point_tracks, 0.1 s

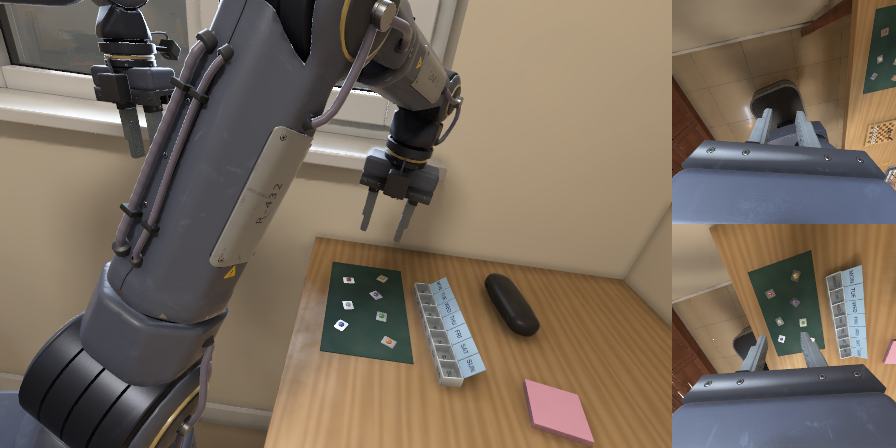R 78 7 609, -22 84 50, 94 31 -12, 47. L -293 -114 565, -3 90 43, 94 17 -30, 34. Camera 452, 12 -87 -48
0: (403.4, 160.9, 0.549)
1: (362.1, 220.7, 0.613)
2: (400.5, 233.3, 0.605)
10: (130.9, 66.4, 0.513)
11: (160.9, 152.1, 0.556)
12: (134.0, 148.2, 0.573)

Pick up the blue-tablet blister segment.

0: (408.5, 166.0, 0.546)
1: (368.1, 224.3, 0.612)
2: (398.6, 237.7, 0.600)
10: (152.0, 80.3, 0.517)
11: (175.7, 164.2, 0.558)
12: (160.3, 161.3, 0.574)
